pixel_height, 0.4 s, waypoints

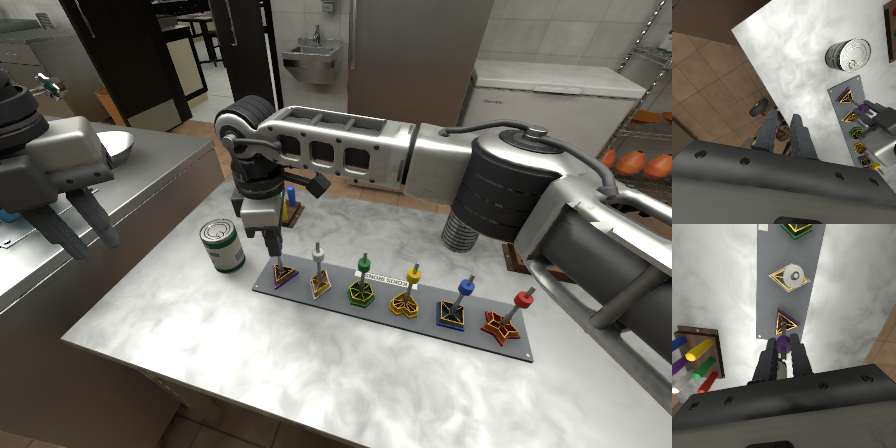R -106 346 322, 0 100 0, 8 0 -100, 18. L -270 218 207, 0 100 0, 83 0 55, 20. Base. Head 3 43. Camera 451, 0 68 73, 100 0 0

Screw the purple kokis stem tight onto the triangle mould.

R275244102500605500482 L092240233
